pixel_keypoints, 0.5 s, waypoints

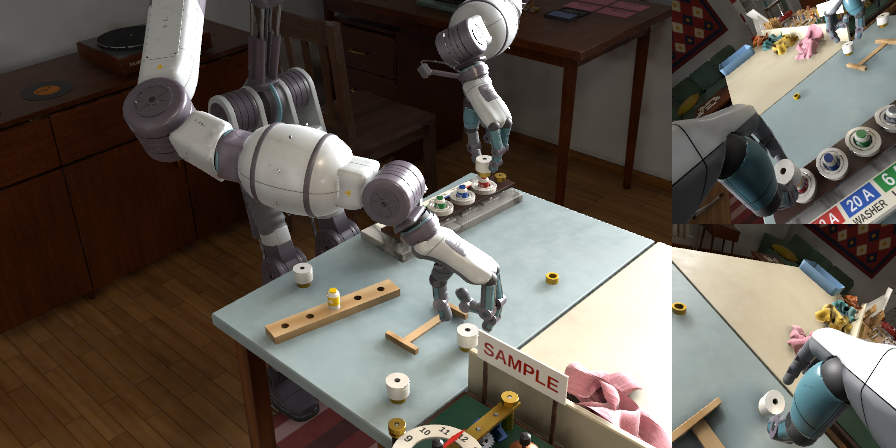R 217 153 1347, 6 86 50, 89 18 -42, 32, tips 21 21 153, 21 94 155, 9 54 93. L 318 -137 1732, 5 86 51, -54 -41 74, 17, tips 22 -32 153, 23 -84 154, 9 -55 78. Base. Camera 1673, -6 -86 -51

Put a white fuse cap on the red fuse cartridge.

R630545500613630501645641499t500500499i500500500m500500500 L650332504644407501651413507t501487497i502512497m500501501 B500500500
